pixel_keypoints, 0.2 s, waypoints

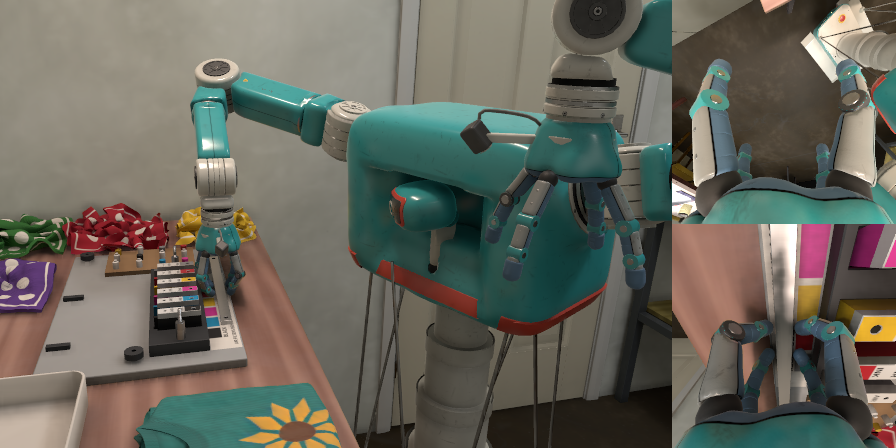R -222 119 1126, -2 95 30, -87 -17 47, 37, tips 0 -25 123, 25 0 123, 0 25 123, -25 0 123. L 210 27 558, -3 96 29, -64 -24 73, 126, tips 0 73 123, 73 0 123, 0 -73 123, -73 0 123. Base. Camera 488, 3 -95 -30

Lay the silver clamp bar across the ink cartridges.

R382503500394596502375588498t500505500i496500501m500495500r505500500 L738352500
